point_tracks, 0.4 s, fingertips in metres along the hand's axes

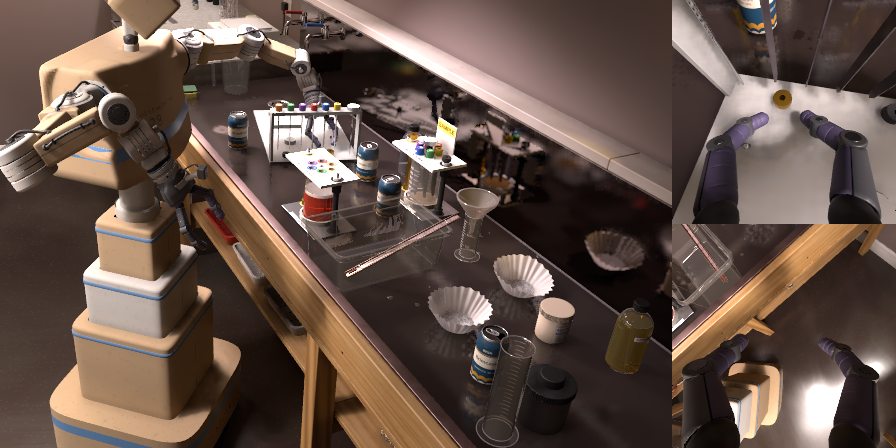R -265 9 1558, 51 73 45, -24 63 -74, 84, tips 0 -51 146, 0 50 146. L -36 -276 2491, 26 94 -20, -90 16 -41, 36, tips 0 27 146, 0 -26 147. Base. Camera 1059, 7 -86 -50
0: (175.0, 184.2, 1.504)
1: (218.4, 212.0, 1.597)
2: (200.2, 243.1, 1.520)
3 thumb: (0.000, -0.051, 0.146)
4 index: (0.000, 0.050, 0.146)
10: (315.3, 108.9, 2.515)
11: (316.8, 142.3, 2.479)
12: (331.9, 140.4, 2.502)
13 thumb: (0.000, 0.027, 0.146)
14 index: (0.000, -0.026, 0.147)
base: (0.000, 0.000, 0.000)

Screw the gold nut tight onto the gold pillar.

0: (175.0, 184.2, 1.504)
1: (218.4, 211.9, 1.597)
2: (200.1, 243.1, 1.520)
10: (315.2, 109.6, 2.515)
11: (316.8, 143.0, 2.480)
12: (331.9, 141.0, 2.503)
14 index: (0.000, -0.027, 0.146)
